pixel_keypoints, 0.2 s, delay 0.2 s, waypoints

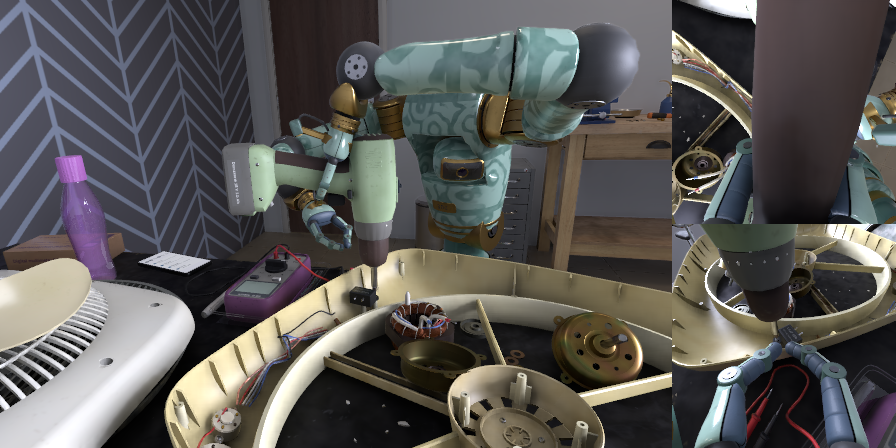R 10 32 613, 51 62 -59, -84 21 -51, 2, tips 0 -7 96, 0 6 97. L -24 -35 544, -33 89 31, -2 -33 94, 0, tips 0 11 93, 0 6 92. Camera 323, -5 -95 -31

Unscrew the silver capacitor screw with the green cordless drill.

R469461500509527498500531502i500500500 L512333500482457500482463500t500473480i500531456
